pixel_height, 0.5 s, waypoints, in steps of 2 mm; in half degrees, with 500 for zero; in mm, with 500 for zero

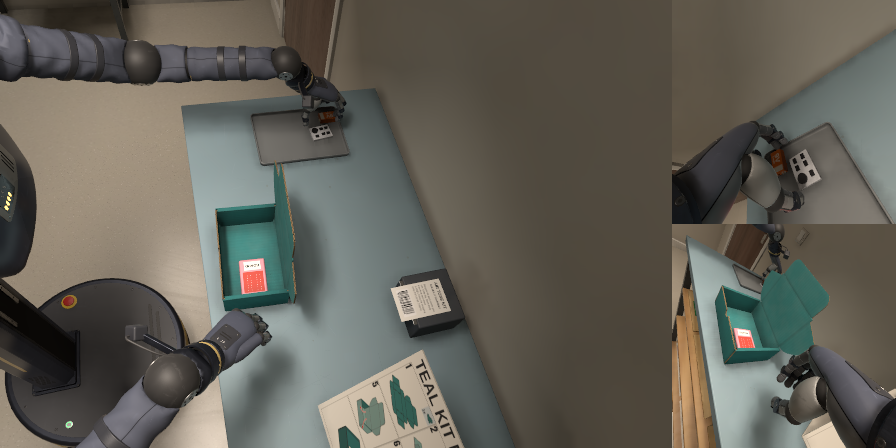R -57 876 244, 14 99 8, 55 -14 82, 21, tips 15 29 125, 21 65 126, 4 65 126, -12 66 122, -27 68 109. L 93 956 864, 0 100 -1, -92 0 -38, 72, tips 15 -4 124, 24 -91 125, 7 -92 125, -10 -40 65, -22 -39 59. Camera 1873, 12 86 49, 99 -14 0

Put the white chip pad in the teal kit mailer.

R238339499500500500501t500500500i500500500m500499499r500500500l500500500 L319128439500501500495t500498500i500503500m500503500r500500501l500500500
